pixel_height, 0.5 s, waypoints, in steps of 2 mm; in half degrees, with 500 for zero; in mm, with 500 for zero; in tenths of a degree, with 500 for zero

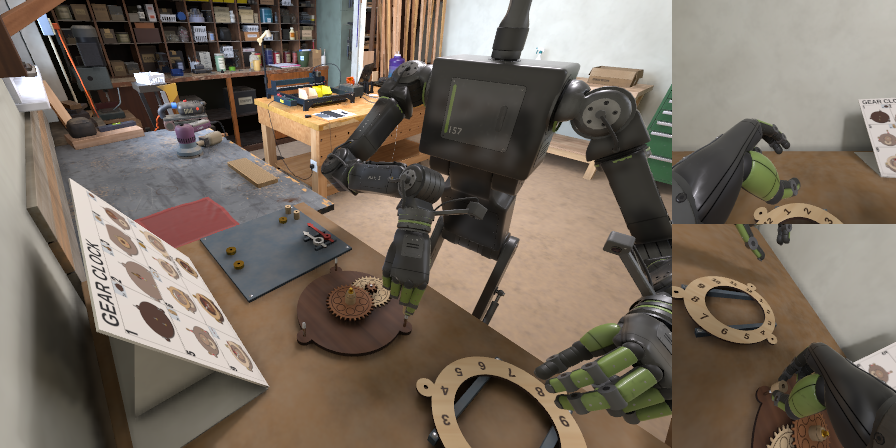R 144 439 406, -1 100 -3, -26 -3 -97, 4, tips 17 34 124, 16 60 125, 6 45 63, -10 43 56, -22 41 51. L 257 340 202, -81 58 -8, 34 58 74, 45, tips 15 -17 124, 24 -77 125, 7 -77 125, -10 -40 66, -21 -39 60. Base. Camera 1362, 1 54 84, 100 -2 0

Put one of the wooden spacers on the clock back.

R407307457500500500496t502517494i503483494m500500500r500500500l501500500 L554380511500500500499t500500500i500501500m500500500r500500500l500500501 B500500500
